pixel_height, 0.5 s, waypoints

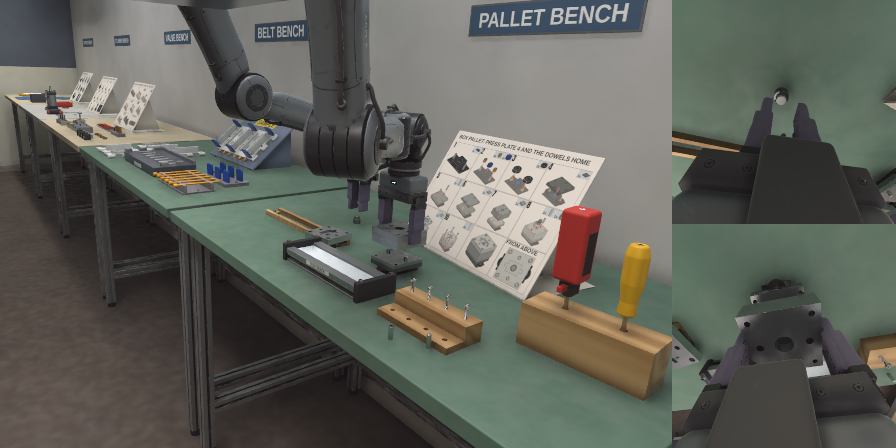R 143 323 1025, 0 100 -1, 58 0 -81, 80. L 73 356 1360, 1 100 0, 68 -1 -73, 28. Base. Camera 408, 1 29 96, 100 -4 0

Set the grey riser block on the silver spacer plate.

R398231085500499500490 L357204051501499501500 B500500500
